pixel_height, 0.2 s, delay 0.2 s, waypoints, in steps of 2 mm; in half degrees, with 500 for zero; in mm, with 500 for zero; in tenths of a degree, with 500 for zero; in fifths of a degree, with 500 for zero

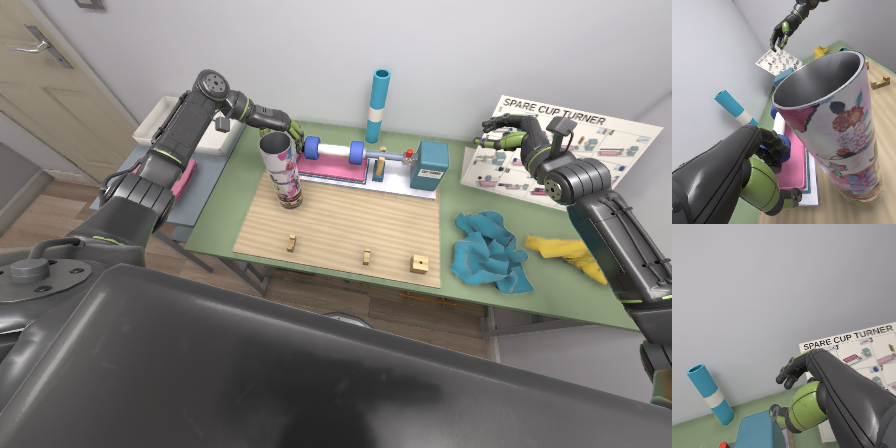R 349 408 459, -58 55 60, 61 -19 77, 29, tips 15 25 125, 24 68 126, 6 69 125, -10 41 66, -21 39 59. L -140 514 510, 18 98 -8, -97 16 -20, 49, tips 15 -15 125, 24 -79 126, 6 -79 125, -13 -80 121, -22 -39 59. Base. Head 14 62. Camera 1399, 0 88 47, 100 0 0

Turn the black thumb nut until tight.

R483133496500500500499t501500499m500500500l500500500 L286144446499500501501t501502500i500500500m500499500r500500501l500500500 B500500500 E500499
